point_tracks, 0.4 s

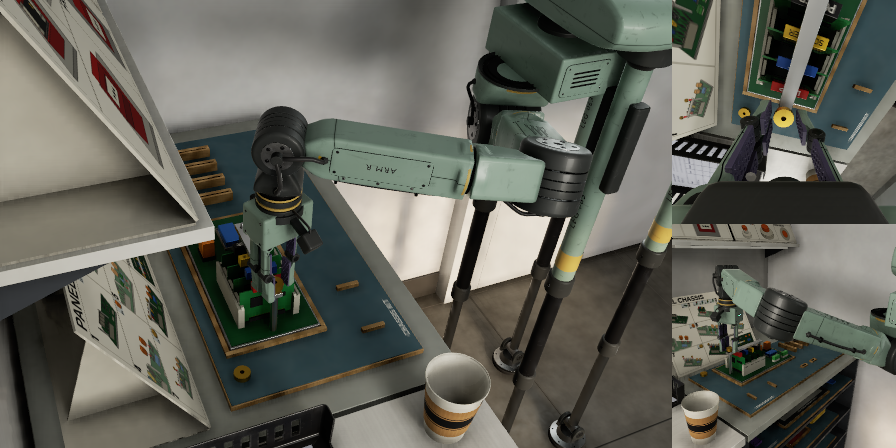R -89 82 1133, -8 76 64, 77 -36 53, 31. Base. Camera 932, 8 -76 -64
0: (276.9, 215.8, 1.056)
1: (260.5, 285.1, 1.120)
2: (288.5, 271.2, 1.146)
base: (0.000, 0.000, 0.000)

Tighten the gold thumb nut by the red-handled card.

0: (276.6, 215.7, 1.057)
1: (271.7, 282.3, 1.127)
2: (276.9, 273.6, 1.141)
